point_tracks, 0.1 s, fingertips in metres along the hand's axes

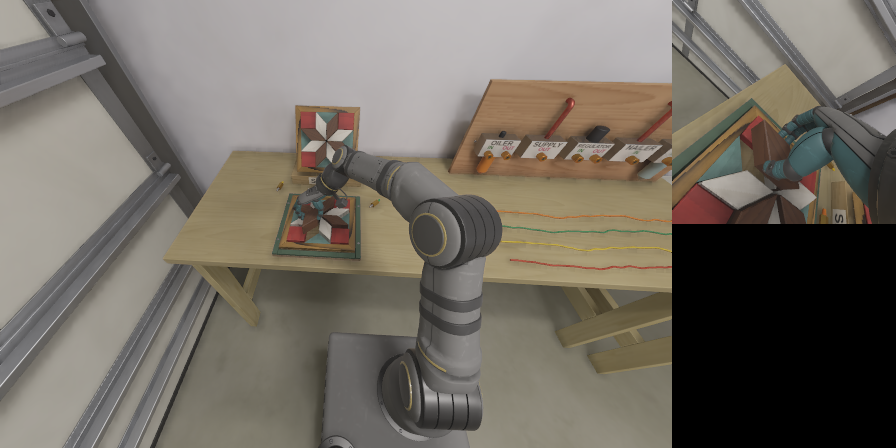R -77 -23 679, 0 65 76, -100 -6 5, 35, tips 13 16 104, 18 64 105, 4 64 105. Base. Camera 1459, 0 -65 -76
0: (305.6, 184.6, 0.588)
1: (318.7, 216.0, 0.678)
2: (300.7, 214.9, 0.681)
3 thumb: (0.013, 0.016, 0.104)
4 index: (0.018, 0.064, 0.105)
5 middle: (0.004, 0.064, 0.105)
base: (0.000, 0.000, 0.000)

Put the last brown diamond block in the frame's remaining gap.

0: (305.4, 186.7, 0.594)
1: (315.8, 217.2, 0.685)
2: (302.7, 216.5, 0.687)
3 thumb: (0.014, 0.030, 0.102)
4 index: (0.018, 0.054, 0.104)
5 middle: (0.004, 0.058, 0.103)
